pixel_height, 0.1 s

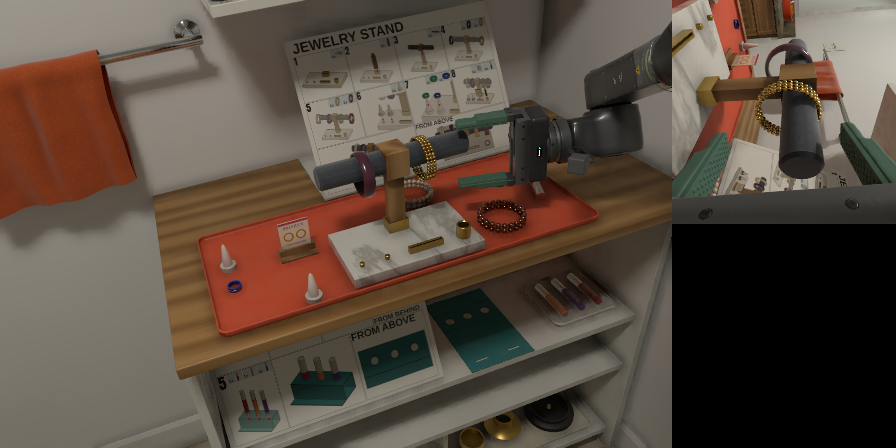R 156 431 794, -100 6 1, -6 -100 -2, 93. Base. Camera 569, -6 56 83, 99 11 0

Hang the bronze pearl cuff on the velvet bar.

R474154137505500484500 B500500500
